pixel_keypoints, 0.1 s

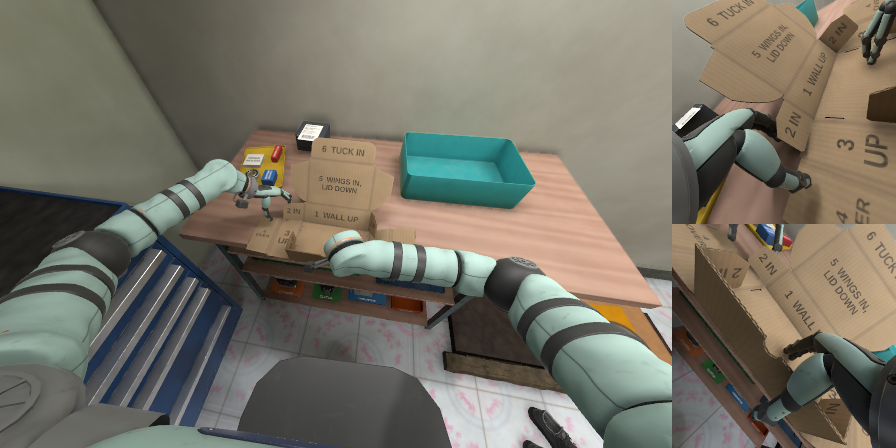R 10 97 621, 0 65 76, 1 -76 65, 81, tips 14 -6 103, 18 88 105, 3 88 106. L -176 -38 711, 17 72 67, -76 53 -38, 60, tips 13 -3 104, 17 -76 105, 4 -75 105. Base. Head 6 46. Camera 1369, -1 -61 -79

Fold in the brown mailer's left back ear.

R504513521504577509504533514t500500500i500500500m499502501 L427437473431491490451476476t500500500i500501500m500500500 B500500500
